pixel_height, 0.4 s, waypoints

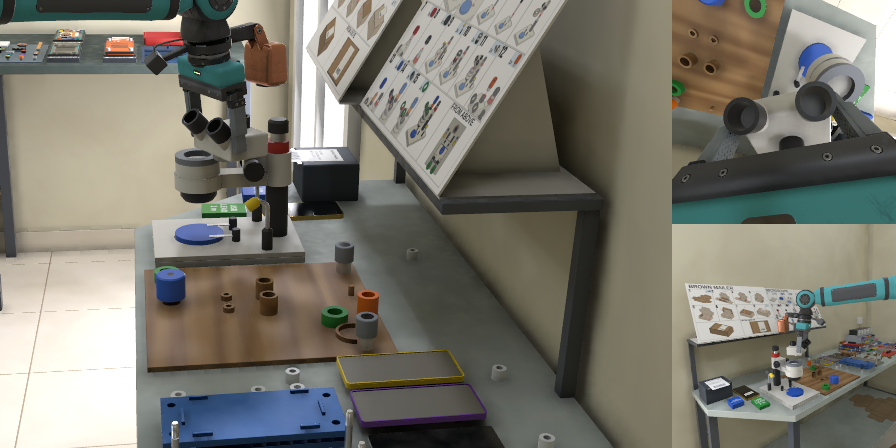R -165 424 1488, 9 99 8, -67 -1 74, 100. Camera 637, 1 35 94, 100 -4 0

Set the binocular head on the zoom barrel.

R185114228501560495490
